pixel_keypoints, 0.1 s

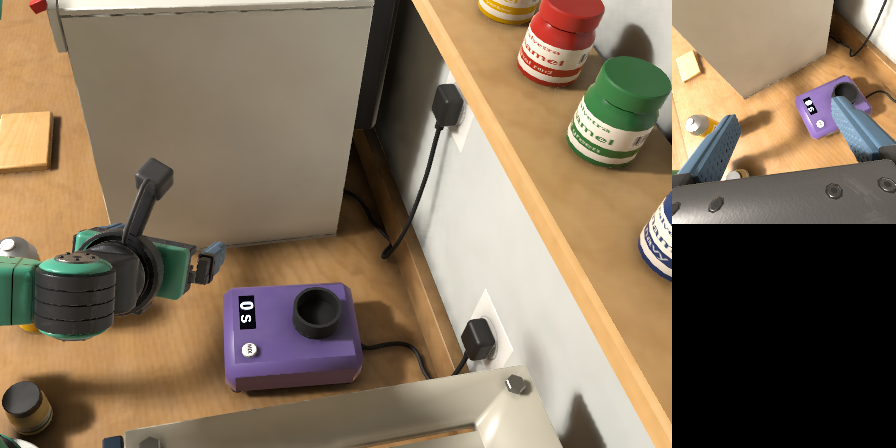R -143 18 545, 2 -13 99, 98 19 0, 76. Camera 764, 10 -65 -75

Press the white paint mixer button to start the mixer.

R292575559313556551376548544
